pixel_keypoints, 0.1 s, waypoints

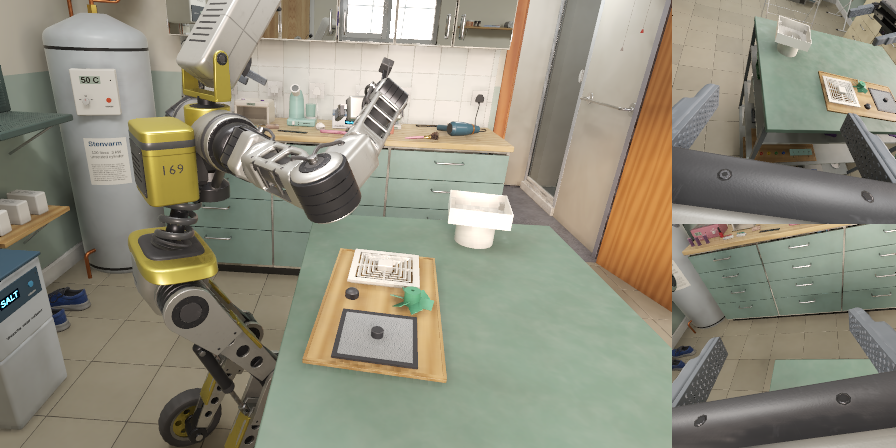R 64 -251 1043, -16 -8 98, 99 -3 16, 110. L -240 -417 1298, 86 50 -12, -29 26 -92, 110. Base. Camera 1334, 4 -92 -39

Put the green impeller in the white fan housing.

R539325500 L383257500 B500500339
